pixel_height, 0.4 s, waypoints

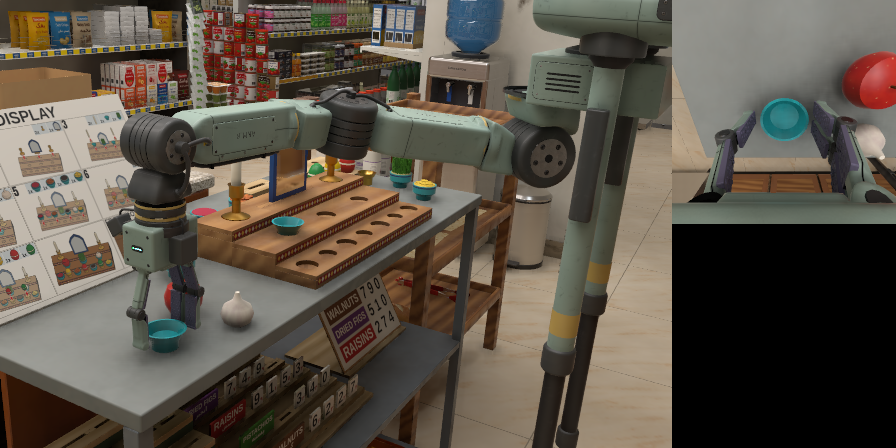R -205 443 880, 0 100 0, 50 0 87, 72. Base. Camera 475, 2 31 95, 100 -5 0

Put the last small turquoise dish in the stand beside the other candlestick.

R163324032500499500479 B500500500
